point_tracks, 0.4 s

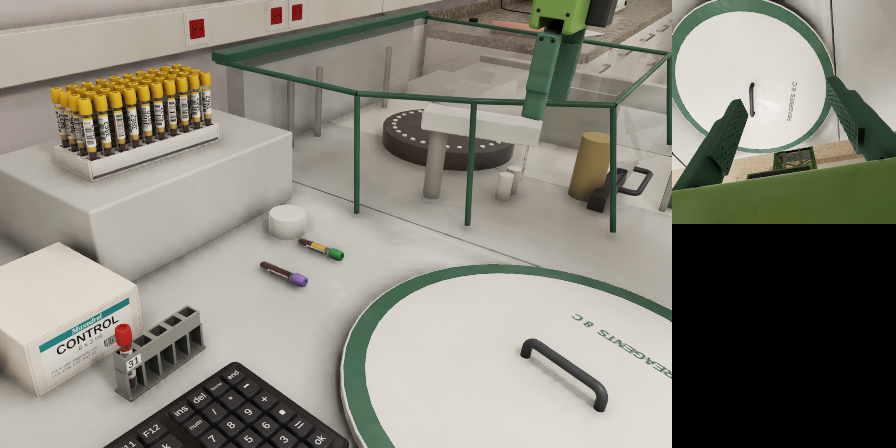R 247 -143 697, -6 87 48, 58 -37 73, 82. Camera 479, 4 -88 -47
0: (571.1, -7.5, 0.639)
1: (530.9, 111.0, 0.660)
2: (558.7, 92.0, 0.734)

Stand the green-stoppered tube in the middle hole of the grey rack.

0: (492.8, 27.2, 0.682)
1: (457.2, 129.8, 0.724)
2: (475.8, 118.9, 0.765)
